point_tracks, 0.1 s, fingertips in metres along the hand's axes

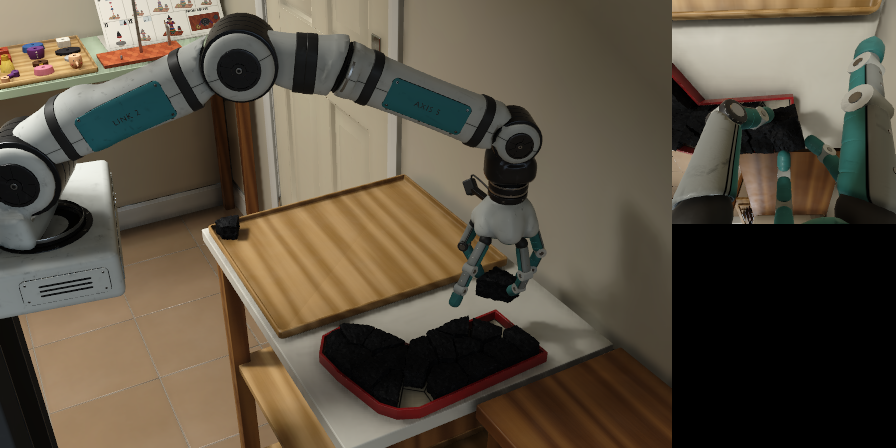R 265 84 1262, 3 85 53, 87 24 -43, 54, tips 0 -33 147, 106 -34 135, 21 29 146, -21 29 146, -106 -34 135. Base. Camera 849, -3 -85 -52
0: (504.5, 211.2, 1.198)
1: (476.5, 268.5, 1.277)
2: (520.2, 280.6, 1.246)
3 thumb: (0.000, -0.033, 0.147)
4 index: (0.106, -0.034, 0.135)
5 middle: (0.021, 0.029, 0.146)
6 ring: (-0.021, 0.029, 0.146)
7 little: (-0.106, -0.034, 0.135)
base: (0.000, 0.000, 0.000)

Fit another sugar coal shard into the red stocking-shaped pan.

0: (507.1, 215.5, 1.188)
1: (481.5, 272.1, 1.270)
2: (521.3, 286.6, 1.232)
3 thumb: (0.000, -0.032, 0.147)
4 index: (0.109, -0.035, 0.133)
5 middle: (0.020, 0.028, 0.146)
6 ring: (-0.020, 0.028, 0.146)
7 little: (-0.105, -0.034, 0.136)
